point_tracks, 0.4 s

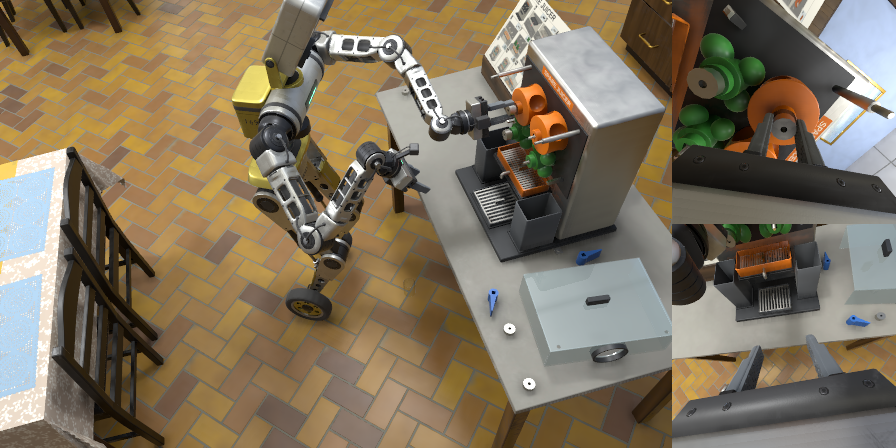R 234 -121 1562, 70 24 67, 32 74 -60, 60. L 499 -328 1614, 96 -26 5, -19 -81 -55, 30. Base. Camera 1538, -12 -59 -80
0: (391.7, 166.3, 1.482)
1: (413.2, 169.8, 1.586)
2: (424.9, 189.6, 1.539)
10: (468.6, 119.4, 1.608)
11: (508.2, 100.7, 1.600)
12: (508.6, 116.9, 1.628)
base: (0.000, 0.000, 0.000)

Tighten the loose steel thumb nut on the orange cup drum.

0: (391.7, 166.2, 1.482)
1: (413.2, 169.7, 1.586)
2: (424.9, 189.6, 1.539)
10: (468.6, 119.4, 1.610)
11: (508.0, 97.9, 1.597)
12: (508.6, 119.6, 1.634)
